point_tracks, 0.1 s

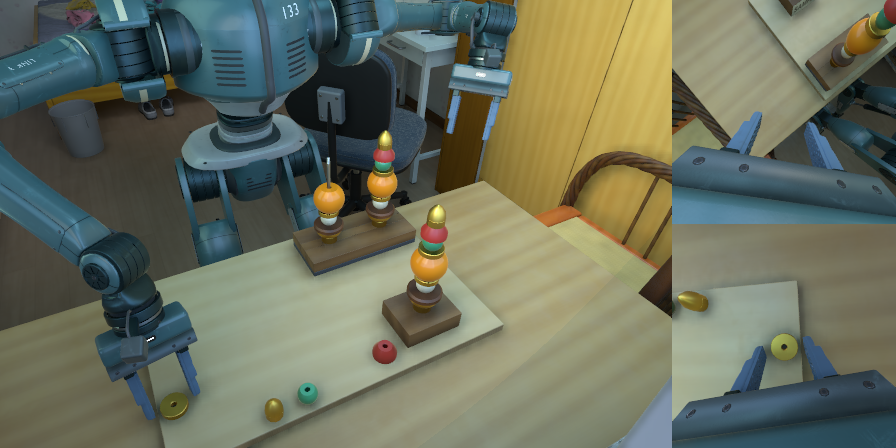R -227 238 646, 20 91 36, -82 35 -45, 52. L 266 -187 940, -17 95 26, -91 -25 32, 60. Base. Camera 1404, 0 -79 -62
0: (139.7, 322.8, 0.603)
1: (194.9, 382.3, 0.662)
2: (143.5, 409.7, 0.629)
10: (482.7, 67.9, 0.909)
11: (447.7, 126.1, 0.953)
12: (487.8, 133.7, 0.927)
base: (0.000, 0.000, 0.000)

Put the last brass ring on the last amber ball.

0: (140.9, 325.3, 0.607)
1: (186.5, 389.1, 0.660)
2: (154.5, 406.3, 0.640)
10: (482.7, 67.7, 0.909)
11: (447.7, 126.0, 0.953)
12: (487.8, 133.6, 0.927)
